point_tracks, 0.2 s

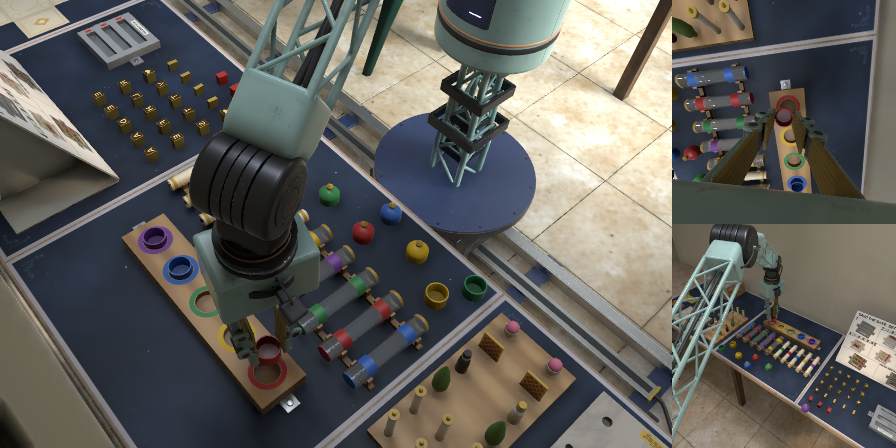R -95 161 886, -4 58 81, -90 34 -29, 35. Base. Camera 896, 5 -61 -79
0: (261.1, 297.4, 0.789)
1: (284.3, 332.7, 0.894)
2: (247.0, 348.4, 0.878)
base: (0.000, 0.000, 0.000)

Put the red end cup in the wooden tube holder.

0: (260.9, 310.4, 0.796)
1: (280.1, 347.4, 0.898)
2: (249.2, 360.3, 0.885)
